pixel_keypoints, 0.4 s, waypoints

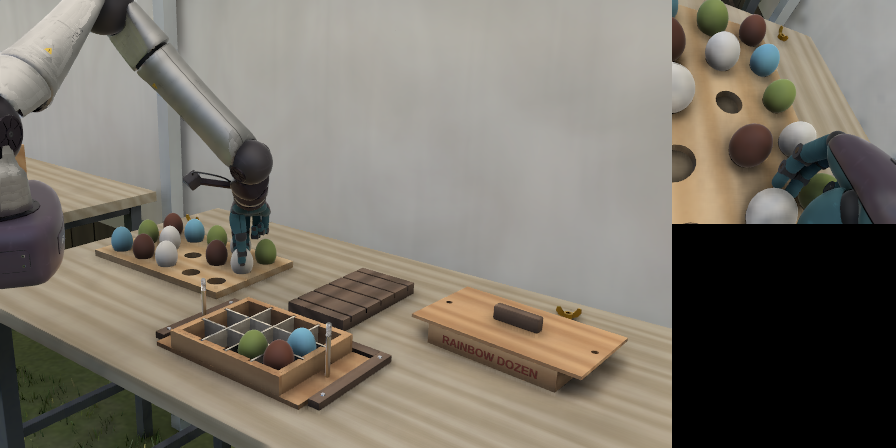R -185 58 1376, -3 96 29, -14 -29 95, 38, tips 15 20 124, 24 72 125, 6 72 126, -10 40 64, -21 40 58. Base. Camera 515, 3 -96 -29

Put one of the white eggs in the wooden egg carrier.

R405446497406539502405529492t501512498i499494499m500493498r500500496l501501497 B500500500
